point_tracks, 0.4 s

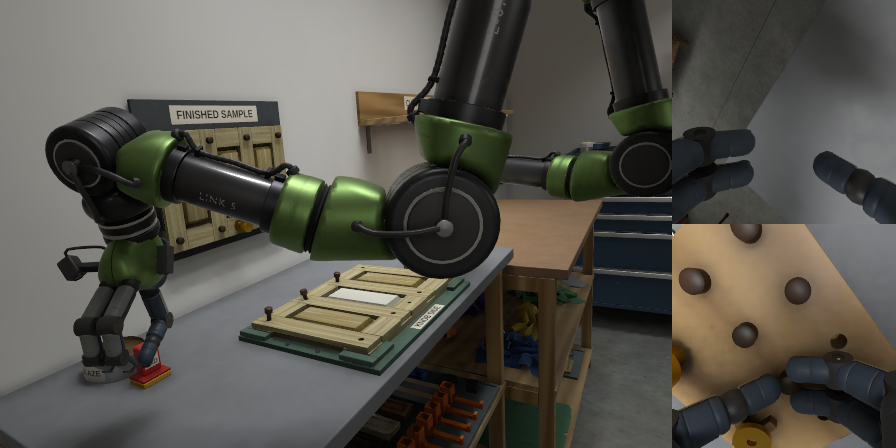R 259 77 1089, 6 97 25, 37 21 -91, 4, tips 0 -11 129, 12 10 130, -12 11 130. L -220 157 488, 5 98 -19, 12 18 98, 36, tips 0 27 129, 12 -26 130, -12 -26 131. Base. Camera 320, -9 -98 -19
0: (442.3, 206.3, 1.059)
1: (439.7, 253.6, 1.100)
2: (445.5, 256.3, 1.078)
3: (0.000, -0.011, 0.129)
4: (0.012, 0.010, 0.130)
5: (-0.012, 0.011, 0.130)
10: (135.0, 257.8, 0.511)
11: (144.6, 365.4, 0.515)
12: (115.5, 372.2, 0.461)
13: (0.000, 0.027, 0.129)
14: (0.012, -0.026, 0.130)
15: (-0.012, -0.026, 0.131)
base: (0.000, 0.000, 0.000)

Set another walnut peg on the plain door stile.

0: (442.3, 202.3, 1.057)
1: (440.1, 250.0, 1.096)
2: (445.1, 252.3, 1.077)
3: (0.000, -0.008, 0.127)
4: (0.012, 0.008, 0.129)
5: (-0.012, 0.008, 0.129)
10: (134.8, 257.9, 0.511)
11: (144.6, 365.5, 0.515)
12: (115.4, 372.3, 0.461)
